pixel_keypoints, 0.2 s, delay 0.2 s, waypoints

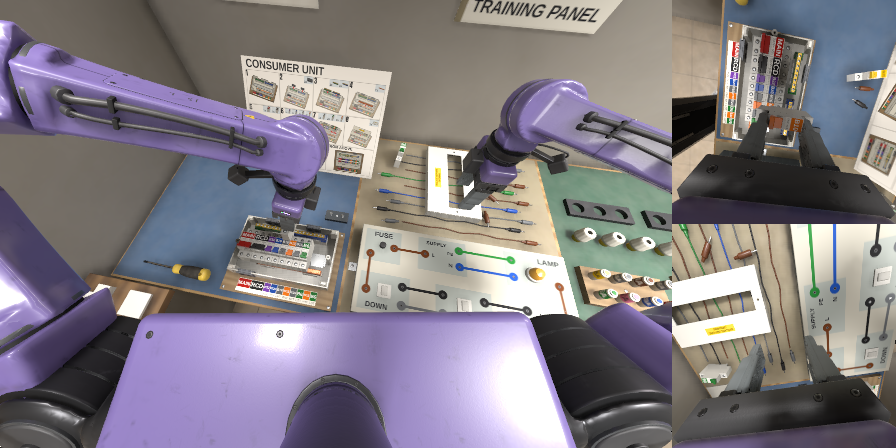R 297 -72 513, 0 44 90, -19 88 -43, 57. L -96 -19 486, -21 39 90, 19 -88 43, 44. Base. Head 0 64. Camera 619, 0 -44 -90

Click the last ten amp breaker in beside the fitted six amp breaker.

R662396500627432500629473500 L490502571484516550479548561 B500500500 E502497
